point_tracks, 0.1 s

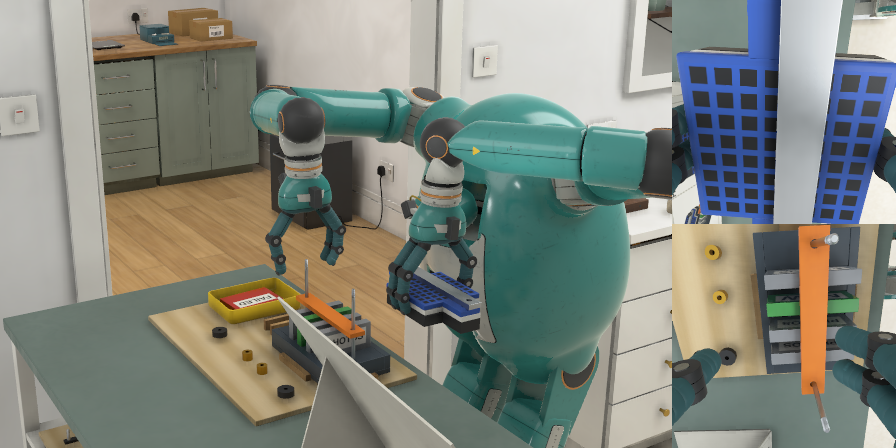R -47 57 1681, 3 94 34, 86 -19 47, 71, tips 0 -49 146, 12 40 147, -12 39 147. L 143 107 1525, -5 95 30, 87 -11 49, 95, tips 0 58 146, 12 -54 147, -12 -54 147. Base. Camera 797, 0 -95 -32
0: (303.3, 188.5, 1.640)
1: (281.6, 263.8, 1.660)
2: (330.0, 252.2, 1.702)
3: (0.000, -0.049, 0.146)
4: (0.012, 0.040, 0.147)
5: (-0.012, 0.039, 0.147)
10: (437.7, 218.4, 1.489)
11: (462.2, 289.7, 1.553)
12: (398.8, 300.6, 1.497)
13: (0.000, 0.058, 0.146)
14: (0.012, -0.054, 0.147)
15: (-0.012, -0.054, 0.147)
base: (0.000, 0.000, 0.000)

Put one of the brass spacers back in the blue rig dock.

0: (283.4, 189.2, 1.632)
1: (268.0, 263.7, 1.657)
2: (306.7, 254.0, 1.690)
3: (0.000, -0.040, 0.146)
4: (0.012, 0.028, 0.147)
5: (-0.012, 0.027, 0.147)
10: (437.6, 217.8, 1.488)
11: (458.2, 289.8, 1.549)
12: (402.9, 299.3, 1.500)
13: (0.000, 0.045, 0.147)
14: (0.012, -0.045, 0.147)
15: (-0.012, -0.044, 0.147)
